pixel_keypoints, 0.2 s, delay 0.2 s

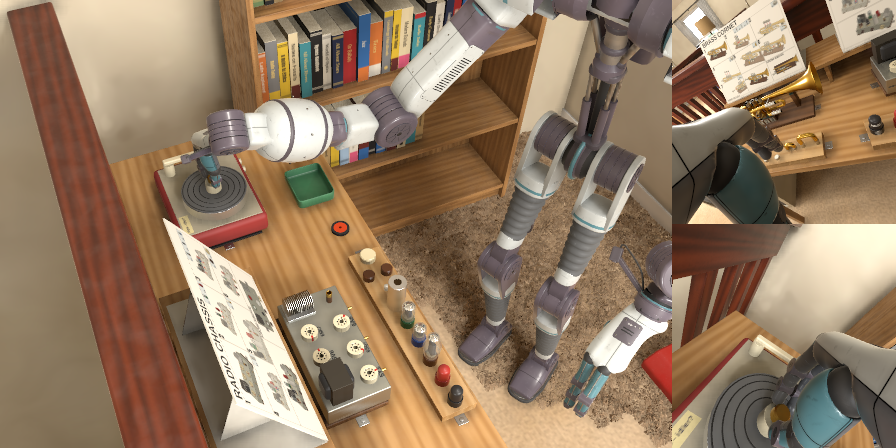R -298 -118 1790, 0 65 76, -44 -68 59, 18, tips 22 36 153, 34 75 155, 9 74 155. L 468 276 1342, 1 66 75, 68 -55 48, 119, tips 21 14 152, 30 -130 154, 6 -130 154. Base. Camera 1404, 0 -66 -75

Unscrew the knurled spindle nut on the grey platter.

R370370500378429503374422497t500510498i499498499m499496498 L774672500m500500500 B500500500
